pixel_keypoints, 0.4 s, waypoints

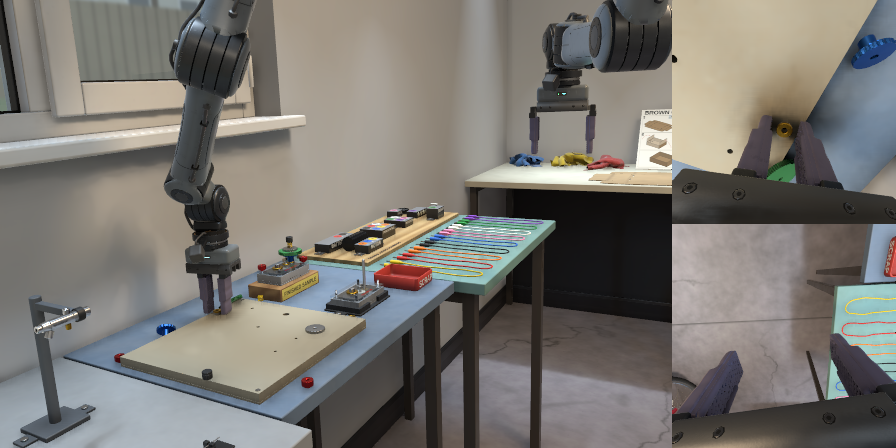R 460 -156 1255, 6 98 21, -91 -4 40, 94. L -235 163 1218, 5 98 21, -96 -1 29, 27. Base. Camera 1239, -6 -98 -21

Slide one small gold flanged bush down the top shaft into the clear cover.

R724295500 L376534500377621497386621503 B500500500
